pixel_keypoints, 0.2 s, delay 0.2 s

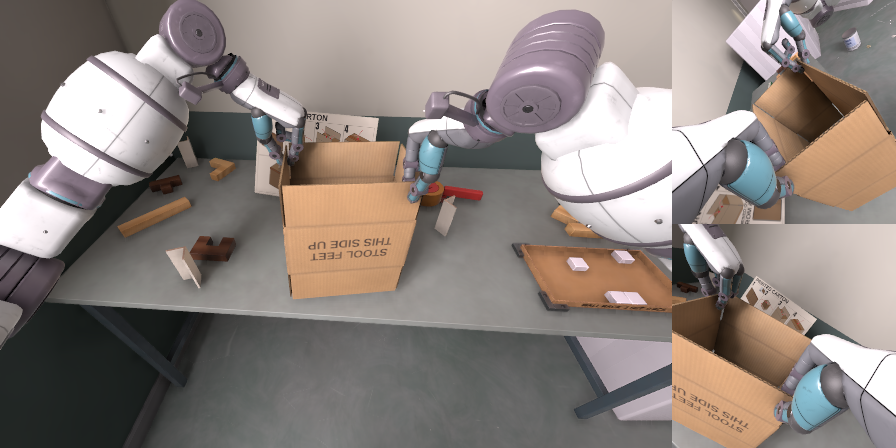R 140 -62 499, -13 74 66, -13 -68 73, 0, tips 21 48 153, 25 67 155, 9 55 79. L -109 -145 593, -3 61 79, -99 8 -9, 0, tips 22 -49 153, 25 -68 155, 9 -56 78. Base. Head -7 43. Camera 1414, 0 -73 -68

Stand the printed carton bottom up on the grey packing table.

R597369528575465524571455524t500510497i502489496m500500500 L443337524t502490497i502510496m500500500
